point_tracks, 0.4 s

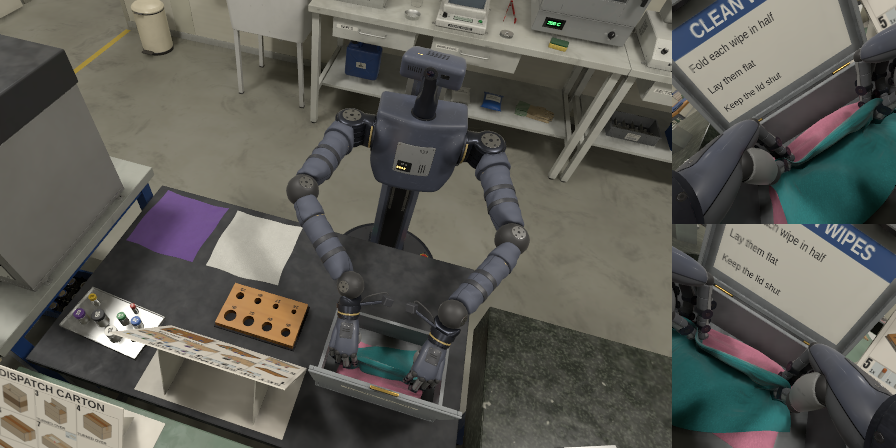R 46 378 1190, 8 76 64, -21 64 -74, 0, tips 14 38 125, 22 50 126, 5 49 125, -13 47 122, -28 48 109. L 198 418 1169, -27 67 69, 33 -61 72, 0, tips 12 -45 123, 22 -52 126, 4 -57 123, -12 -48 122, -28 -50 109. Base. Camera 2005, 6 -63 -77
0: (349.3, 334.2, 1.113)
1: (352.4, 357.1, 1.197)
2: (351.1, 363.4, 1.182)
3: (0.014, 0.038, 0.125)
4: (0.022, 0.050, 0.126)
5: (0.005, 0.049, 0.125)
6: (-0.013, 0.047, 0.122)
7: (-0.028, 0.048, 0.109)
10: (426.8, 357.6, 1.085)
11: (408.9, 374.3, 1.176)
12: (407.4, 380.7, 1.161)
13: (0.012, -0.045, 0.123)
14: (0.022, -0.052, 0.126)
15: (0.004, -0.057, 0.123)
16: (-0.012, -0.048, 0.122)
17: (-0.028, -0.050, 0.109)
base: (0.000, 0.000, 0.000)

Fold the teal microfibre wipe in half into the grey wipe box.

0: (348.0, 337.5, 1.114)
1: (351.1, 360.2, 1.198)
2: (349.8, 366.5, 1.183)
3: (0.022, 0.084, 0.097)
4: (0.017, 0.023, 0.110)
5: (0.005, 0.035, 0.118)
10: (425.9, 360.4, 1.087)
11: (408.0, 377.4, 1.177)
12: (406.5, 383.8, 1.162)
13: (0.022, -0.086, 0.096)
14: (0.018, -0.023, 0.111)
15: (0.005, -0.048, 0.120)
17: (-0.028, -0.051, 0.109)
